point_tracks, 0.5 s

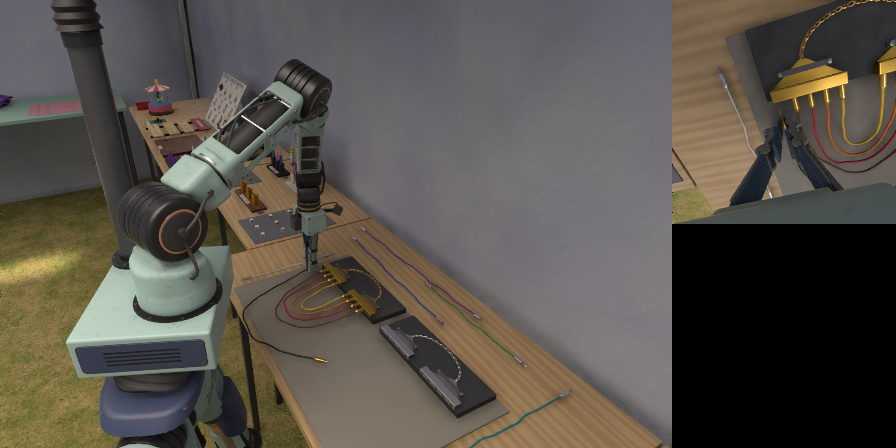R -72 116 1366, 1 89 47, 46 41 -78, 8. Base. Camera 791, -1 -88 -47
0: (308.7, 226.7, 1.311)
1: (308.0, 261.0, 1.377)
2: (312.1, 265.6, 1.355)
base: (0.000, 0.000, 0.000)

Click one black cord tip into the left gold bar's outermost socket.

0: (316.6, 225.2, 1.320)
1: (316.7, 260.0, 1.384)
2: (319.7, 263.2, 1.368)
